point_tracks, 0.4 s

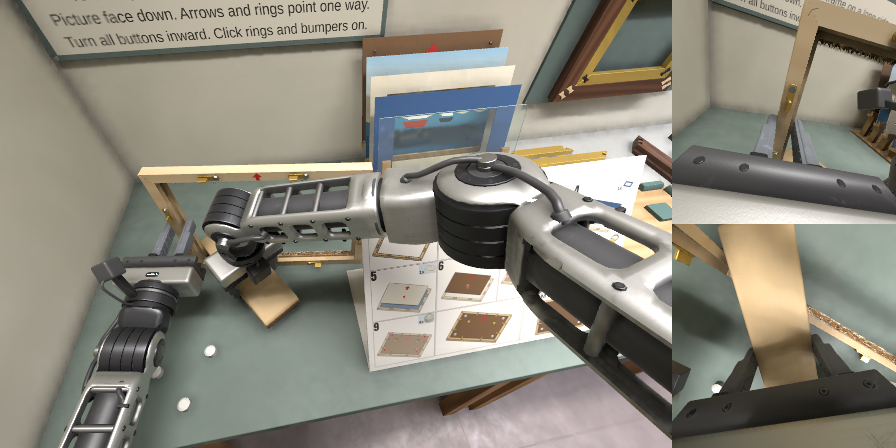R -154 99 565, -11 51 85, 72 -55 43, 72. L -271 7 530, -3 -77 63, 100 -2 2, 21. Base. Head 5 50. Camera 533, 0 -64 -76
0: (242.8, 247.6, 0.463)
1: (231.0, 292.2, 0.545)
2: (272.2, 261.5, 0.584)
10: (155.7, 289.6, 0.454)
11: (191.5, 226.5, 0.530)
12: (167.6, 227.0, 0.529)
base: (0.000, 0.000, 0.000)
head: (0.087, 0.871)

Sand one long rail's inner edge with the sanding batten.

0: (252.4, 256.7, 0.452)
1: (241.2, 299.7, 0.536)
2: (277.8, 271.1, 0.572)
10: (156.4, 289.9, 0.455)
11: (186.4, 227.3, 0.531)
12: (174.9, 227.5, 0.531)
